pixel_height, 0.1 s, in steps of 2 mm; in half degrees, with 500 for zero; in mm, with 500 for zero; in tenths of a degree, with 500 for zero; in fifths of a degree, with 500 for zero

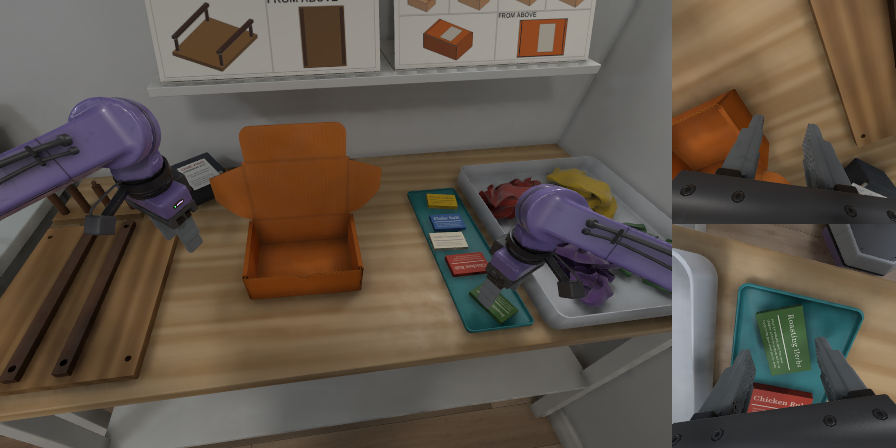R 315 531 338, 1 100 0, -86 0 -51, 64. L -264 405 366, -1 100 9, -87 -5 49, 43. Base. Head -7 46. Camera 1396, 0 72 70, 100 0 0

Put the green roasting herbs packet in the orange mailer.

R494297420500500500500 L181236495 B500500500 E499500
